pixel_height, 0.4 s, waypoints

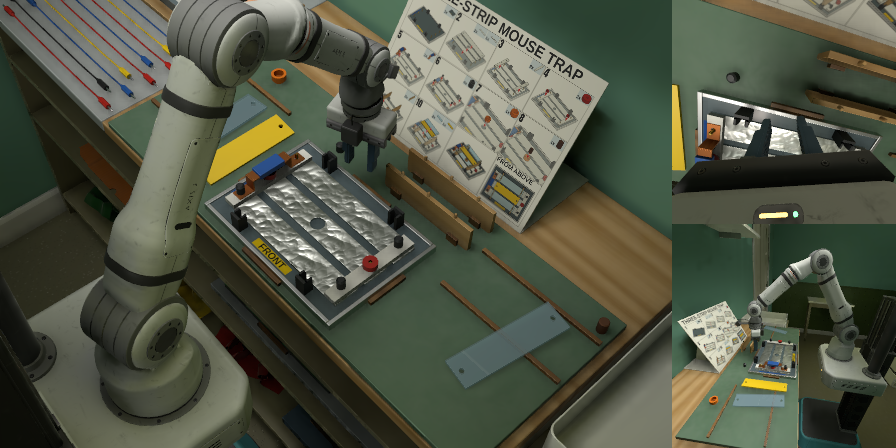R 35 1095 1032, 0 100 0, 87 0 -48, 34. Base. Camera 1181, -1 78 63, 100 1 0

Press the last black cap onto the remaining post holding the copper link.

R340132064501500500500 B500500500
